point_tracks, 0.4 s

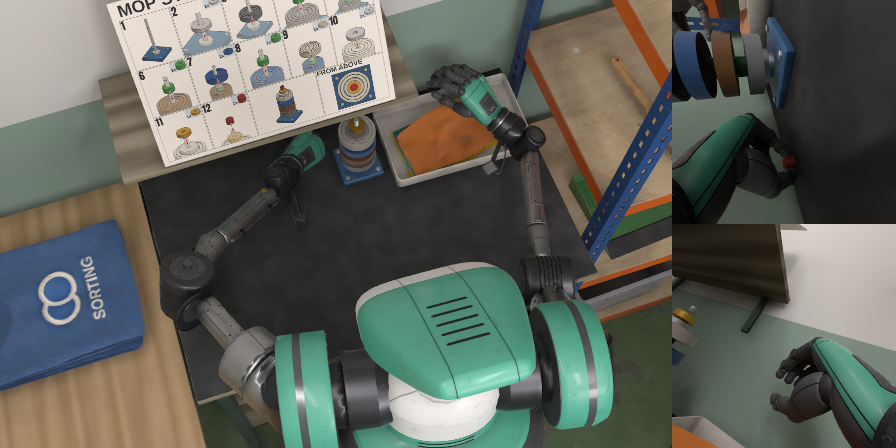R 208 -282 1844, -76 -33 55, -28 -60 -75, 20, tips 15 29 124, 21 64 125, 4 65 125, -12 64 122, -28 67 109. L -82 -175 1943, -33 -35 88, -88 45 -15, 6, tips 15 -31 124, 16 -59 125, 7 -45 63, -10 -42 57, -22 -42 52. Base. Camera 1709, -4 -41 -91
0: (483.7, 102.6, 1.778)
1: (436.3, 94.7, 1.859)
2: (432.6, 80.8, 1.829)
3: (0.015, 0.029, 0.124)
4: (0.021, 0.064, 0.125)
5: (0.004, 0.065, 0.125)
6: (-0.012, 0.064, 0.122)
7: (-0.028, 0.067, 0.109)
10: (314.3, 158.8, 1.837)
11: (292.3, 146.0, 1.941)
12: (302.8, 140.9, 1.945)
13: (0.015, -0.031, 0.124)
14: (0.016, -0.059, 0.125)
15: (0.007, -0.045, 0.063)
16: (-0.010, -0.042, 0.057)
17: (-0.022, -0.042, 0.052)
base: (0.000, 0.000, 0.000)

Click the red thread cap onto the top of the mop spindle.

0: (483.8, 102.6, 1.778)
1: (436.3, 94.6, 1.860)
2: (432.6, 80.8, 1.830)
3: (0.015, 0.029, 0.125)
6: (-0.012, 0.065, 0.122)
10: (314.9, 158.7, 1.836)
11: (294.0, 145.3, 1.940)
12: (302.1, 141.4, 1.943)
13: (0.016, -0.038, 0.122)
14: (0.017, -0.052, 0.123)
15: (0.007, -0.044, 0.063)
17: (-0.022, -0.041, 0.052)
